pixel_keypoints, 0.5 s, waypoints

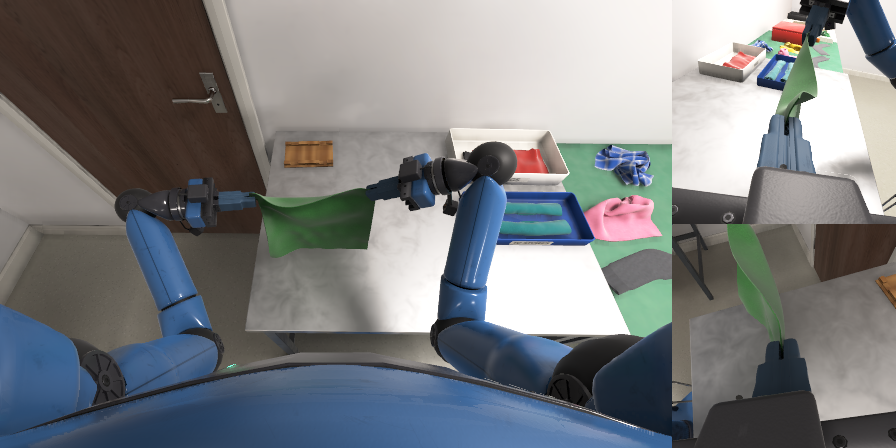R 80 -66 629, -80 15 58, 16 -88 45, 2. L -187 -52 651, 98 -8 17, 15 88 -45, 2. Base. Head 0 60. Camera 805, 0 -50 -87

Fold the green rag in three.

R587451560534472556535463551 L362483553418482554418473549 B500500500
